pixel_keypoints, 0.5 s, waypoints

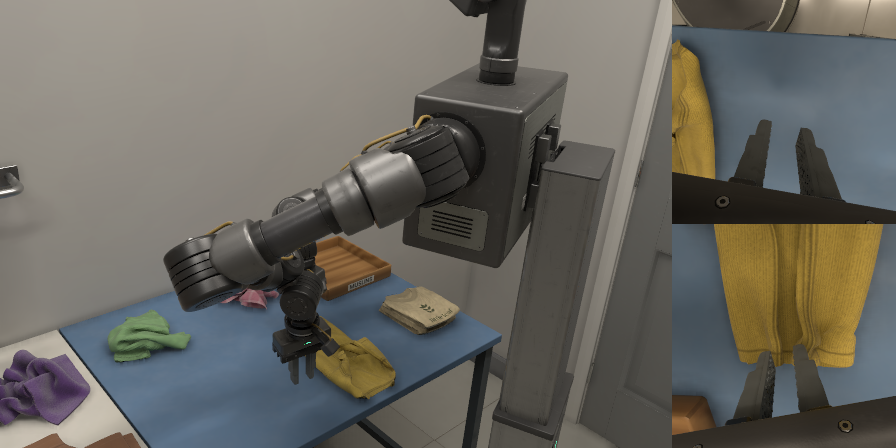R -70 230 1672, 9 86 51, -68 43 -60, 18. L -70 313 1367, -3 85 53, -87 24 -43, 24. Base. Camera 1755, 4 -91 -41

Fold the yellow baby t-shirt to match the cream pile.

R524589469524647467515661453 L465657500 B500500500
